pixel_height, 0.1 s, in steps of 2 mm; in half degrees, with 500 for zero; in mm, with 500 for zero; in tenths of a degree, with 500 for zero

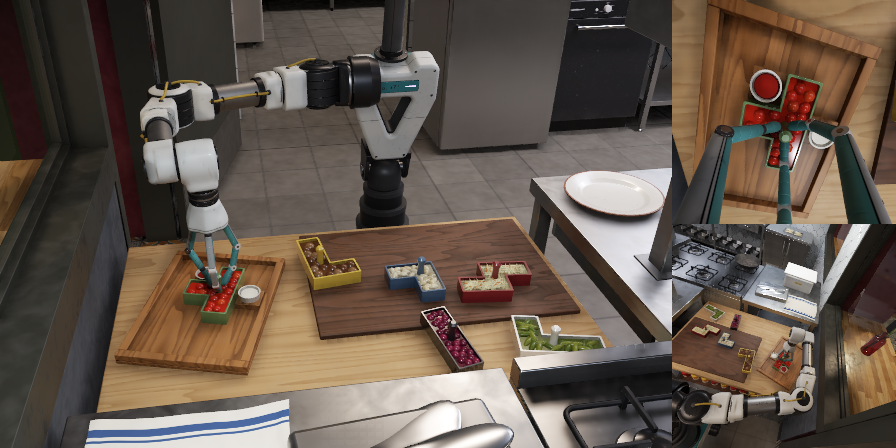R -254 850 1180, 3 100 1, 93 -3 -38, 13, tips 0 -12 199, 12 7 199, -11 7 199. Base. Camera 1683, 0 51 86, 100 0 0

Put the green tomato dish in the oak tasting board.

R216279421500500500513t500491500i507504500m493504500 B500500500
